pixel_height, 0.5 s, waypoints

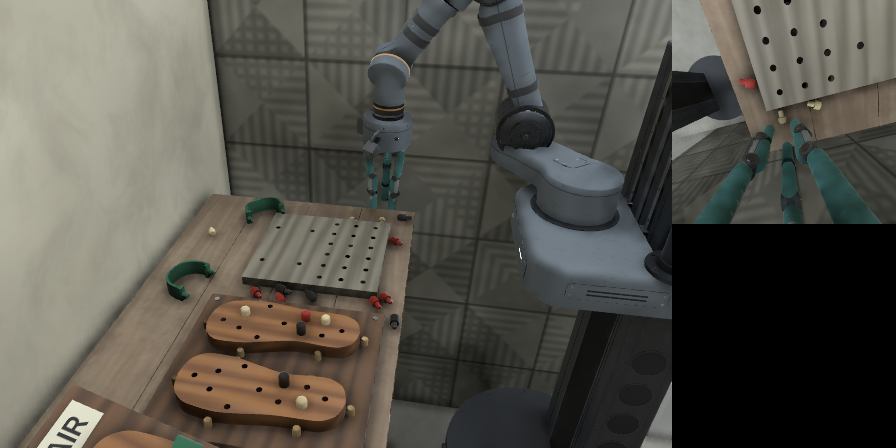R 104 607 1054, 0 100 0, -96 0 -30, 31. Camera 648, 0 54 84, 100 0 0

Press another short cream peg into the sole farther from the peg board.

R381213005500490500500
